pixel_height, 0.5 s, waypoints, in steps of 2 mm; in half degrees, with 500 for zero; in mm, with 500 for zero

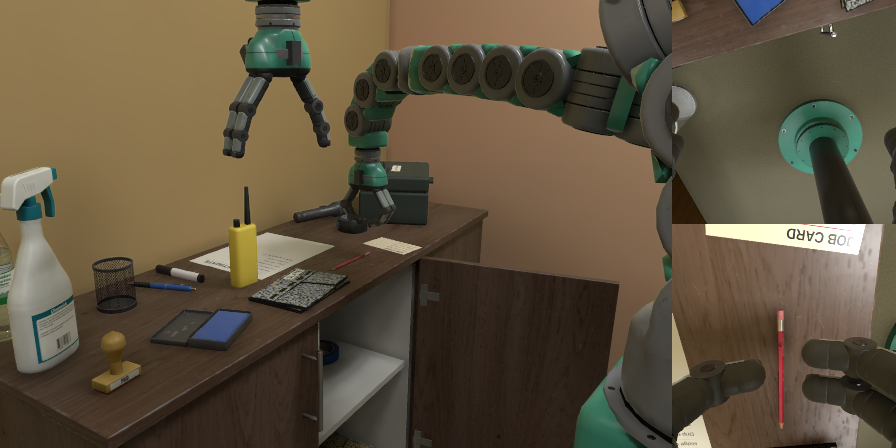R 72 355 1283, 1 100 -1, 83 -1 -55, 20, tips 0 -19 129, 12 18 130, -12 18 130. L -76 102 805, 0 100 0, 77 0 63, 126, tips 0 75 145, 12 -74 147, -12 -74 147. Camera 1128, 0 26 96, 100 0 0

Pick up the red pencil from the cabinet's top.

R363258346501506500501t500500500i500500500m500500500 L280140513
